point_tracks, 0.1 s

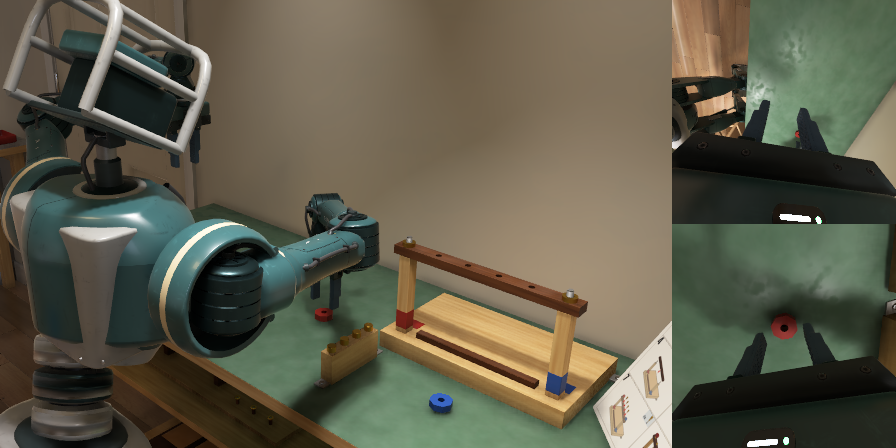R -25 162 1544, -2 93 36, 67 28 -69, 52. L -324 -139 1519, -3 93 37, 69 -25 68, 39. Base. Camera 764, 2 -93 -36
0: (324.6, 246.5, 1.501)
1: (312.9, 291.5, 1.568)
2: (334.6, 303.2, 1.519)
10: (181.0, 102.8, 1.475)
11: (195.3, 155.8, 1.540)
12: (172.3, 160.9, 1.499)
base: (0.000, 0.000, 0.000)

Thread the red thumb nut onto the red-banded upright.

0: (323.8, 254.4, 1.506)
1: (312.6, 298.8, 1.575)
2: (334.2, 310.6, 1.525)
10: (181.1, 102.8, 1.476)
11: (195.3, 155.8, 1.540)
12: (172.3, 160.9, 1.499)
